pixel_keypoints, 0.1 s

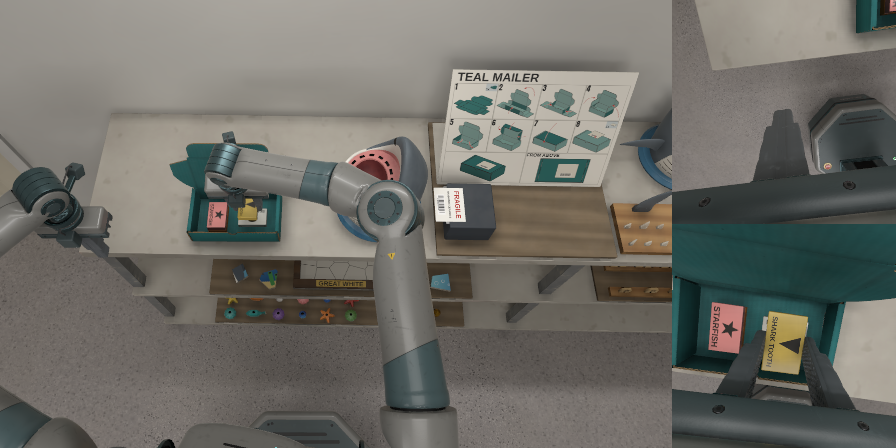R -208 -46 1278, -1 26 97, 100 0 1, 44. L -500 56 1151, 0 42 91, 100 -1 0, 0. Base. Camera 1230, 0 -42 -91

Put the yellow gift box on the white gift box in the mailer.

R405448508402473507424473507 L245498505275533505262533505 B500500500
